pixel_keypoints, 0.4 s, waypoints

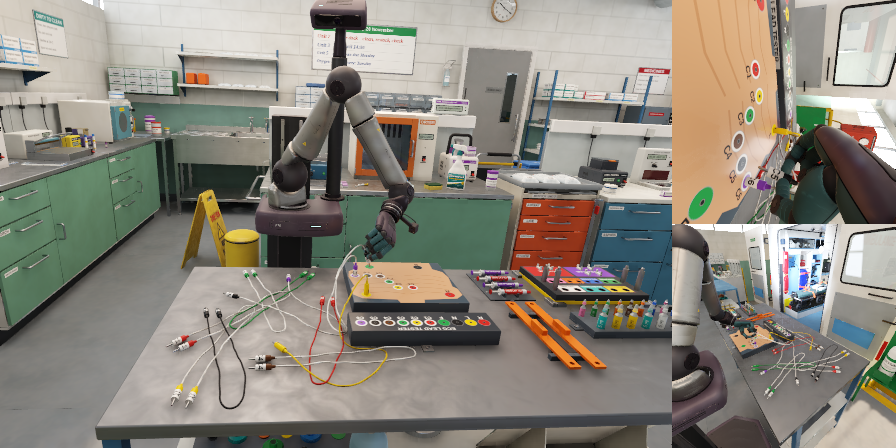R 77 91 1101, -75 66 0, 26 29 -92, 0, tips 18 35 106, 19 55 108, 7 45 63, -10 43 56, -22 42 50. Base. Camera 506, 5 -95 -30

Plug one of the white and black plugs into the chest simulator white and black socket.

R560508501526549498527552505t501507497i501493496m500500500r500500500l501499501 B500500500
